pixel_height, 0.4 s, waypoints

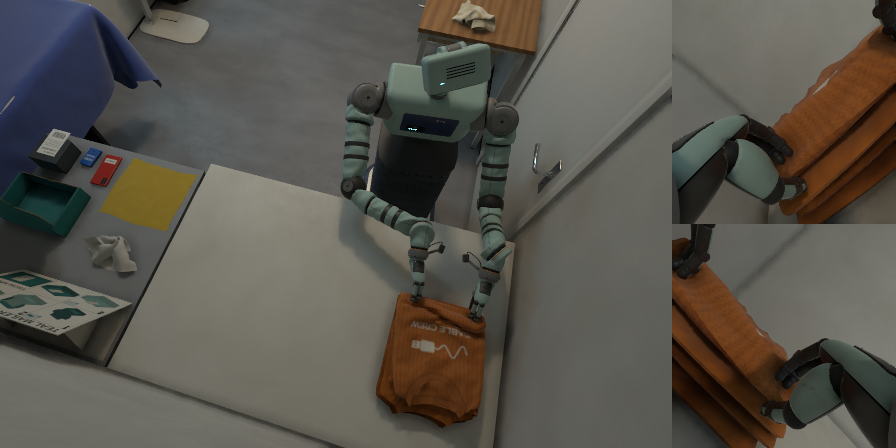R 263 1233 323, -9 84 -53, -15 -54 -83, 26, tips 13 20 104, 18 59 105, 3 59 105. L 438 1234 266, -14 89 -44, 27 46 85, 27, tips 12 -20 104, 18 -59 105, 3 -60 105. Base. Camera 1315, 1 91 42, 100 -1 0

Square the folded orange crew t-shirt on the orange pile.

R418279179553502491502t500499500i500501500m500502500 L482298179542500487501t500501500i500499500m500499500
